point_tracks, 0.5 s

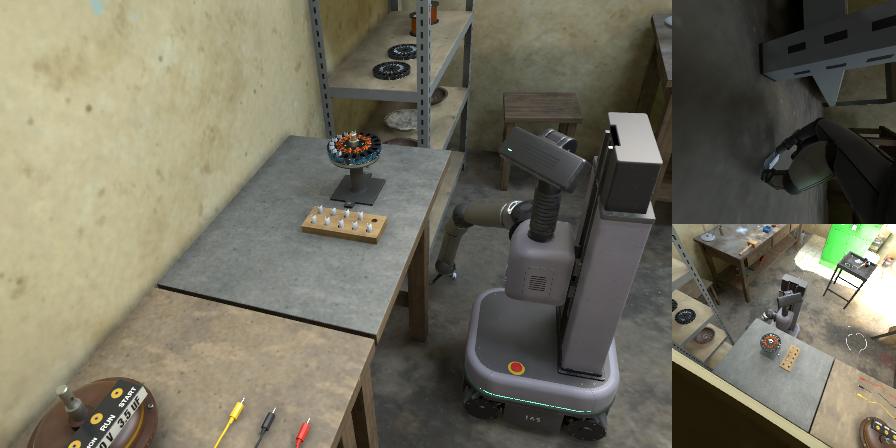R 502 217 2205, 56 60 58, -12 -63 77, 16, tips 13 18 105, 13 56 106, 5 37 60, -8 34 54. Base. Camera 1586, -11 -79 -61
0: (439.5, 257.7, 2.136)
1: (453.0, 276.3, 2.191)
2: (450.5, 270.4, 2.219)
3: (0.013, 0.018, 0.105)
4: (0.013, 0.056, 0.106)
5: (0.005, 0.037, 0.060)
6: (-0.008, 0.034, 0.054)
base: (0.000, 0.000, 0.000)

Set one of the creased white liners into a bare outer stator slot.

0: (440.0, 253.2, 2.141)
1: (453.3, 274.5, 2.184)
2: (452.3, 267.3, 2.217)
3: (0.012, 0.014, 0.105)
4: (0.013, 0.064, 0.105)
5: (0.005, 0.037, 0.062)
6: (-0.008, 0.034, 0.056)
